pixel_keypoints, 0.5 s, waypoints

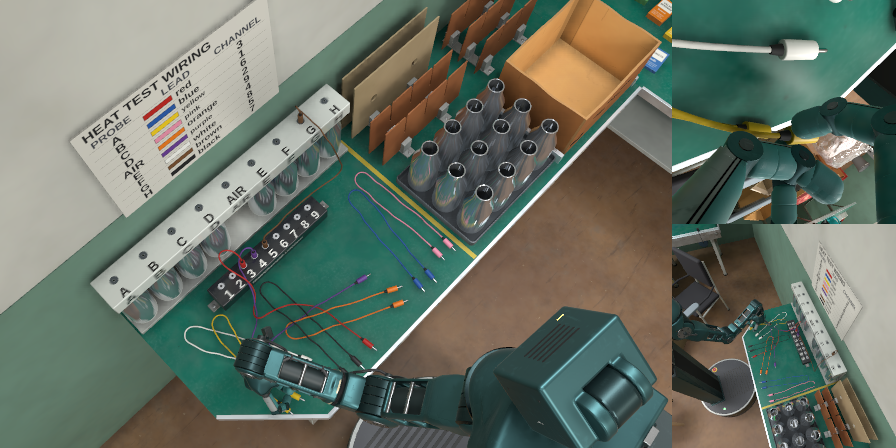R -103 379 1438, 46 58 67, 73 19 -66, 24, tips 0 29 106, 13 8 137, -14 8 137. Base. Camera 1505, 1 -39 -92

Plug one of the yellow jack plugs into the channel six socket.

R427698483442720491452729501t500500500i488493490m512493491 B500500500
